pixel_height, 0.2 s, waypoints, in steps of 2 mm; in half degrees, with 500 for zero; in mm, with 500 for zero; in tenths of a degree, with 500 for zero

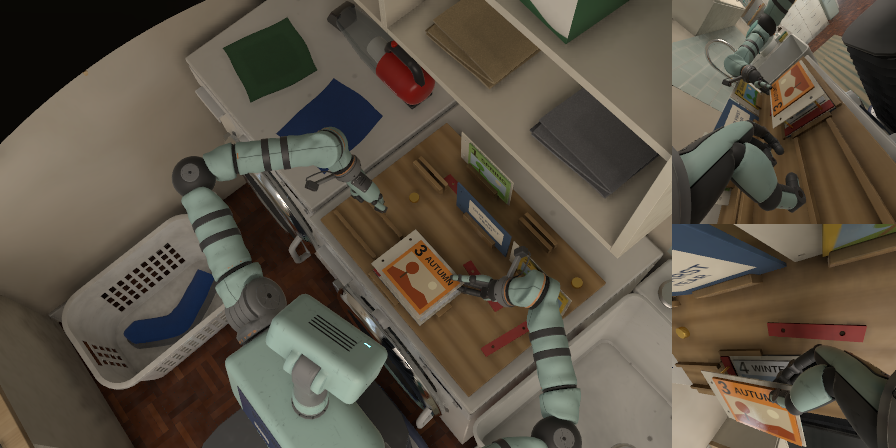R 55 1555 470, -94 5 33, 4 100 -5, 0, tips 13 32 104, 18 45 105, 4 45 105. L -129 1541 652, 0 100 0, -84 0 54, 17, tips 14 -19 91, 14 -61 92, 5 -36 62. Base. Camera 2485, -12 92 36, 99 13 0

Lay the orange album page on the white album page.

R454279463500499500501t502526487i498483491m500490495 L369204472500500500501t500501501i499500500m500500500 B500500500
